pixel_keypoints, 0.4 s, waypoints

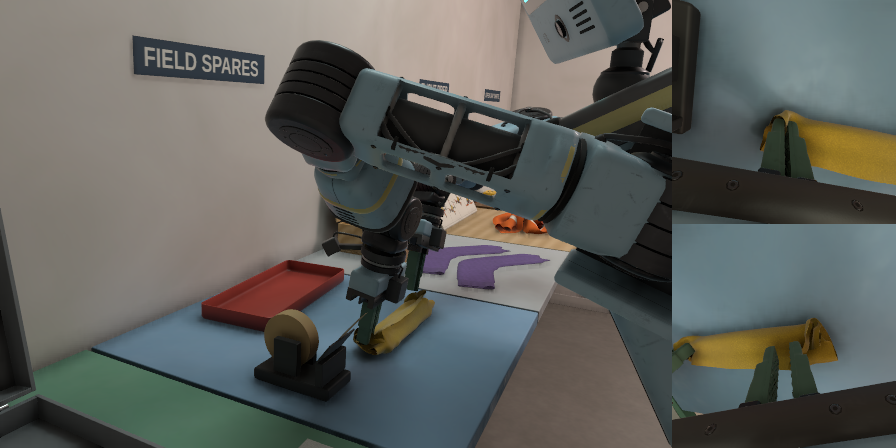R 145 115 1077, -20 98 -7, 45 16 88, 14. L 48 179 911, -18 94 30, 49 -18 85, 2. Base. Camera 1199, 4 -98 -21

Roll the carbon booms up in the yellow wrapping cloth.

R592511502573593475578602474 L543563500530661498525666502 B500500500
